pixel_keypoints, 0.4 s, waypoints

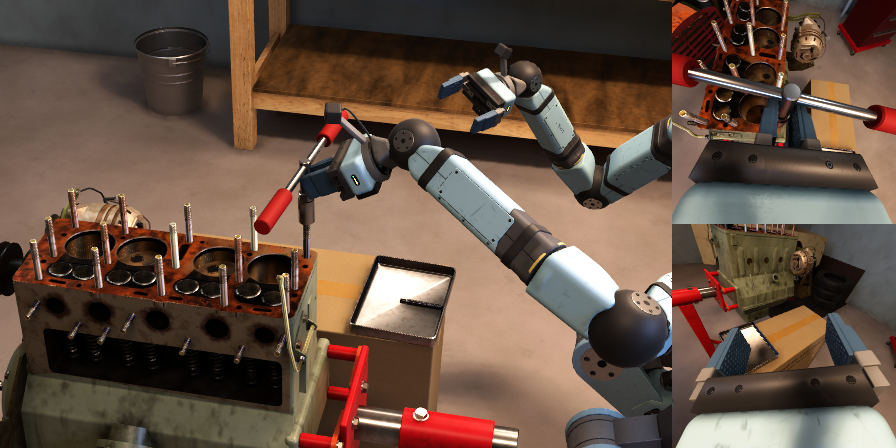R 250 -233 2237, -80 38 -47, -58 -70 42, 94. L -34 -64 1702, -85 29 44, 23 -54 81, 17. Camera 2032, 2 -83 -56

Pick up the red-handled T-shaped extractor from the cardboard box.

R667296500 L545398499478431495475441503
